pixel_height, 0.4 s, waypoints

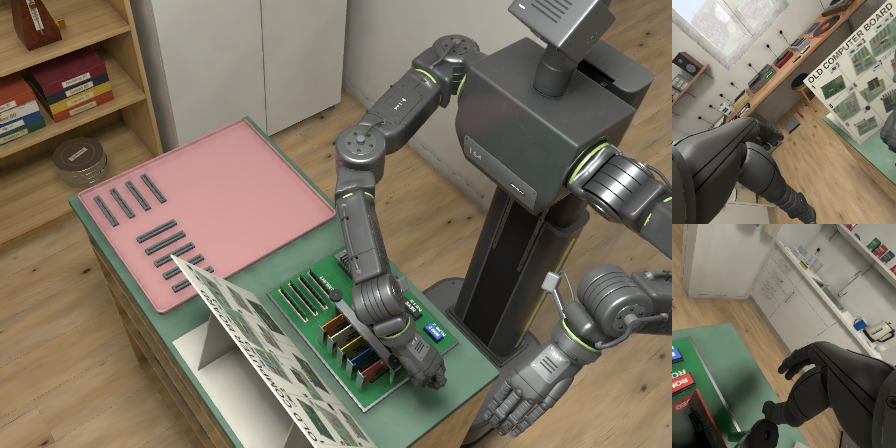R 197 1092 544, -1 100 1, 85 1 -53, 40, tips 16 16 104, 20 68 106, 6 69 106, -8 33 56, -18 32 50. L 290 862 395, 0 100 0, 79 0 61, 81, tips 13 10 103, 18 -89 104, 3 -90 105, -11 -90 102, -24 -88 86. Base. Camera 1202, 3 78 63, 100 -4 0

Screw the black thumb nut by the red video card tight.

R405372109500500500504t494496501i500500500m500500500r500501499l500500500 L515396340500500500500 B500500500
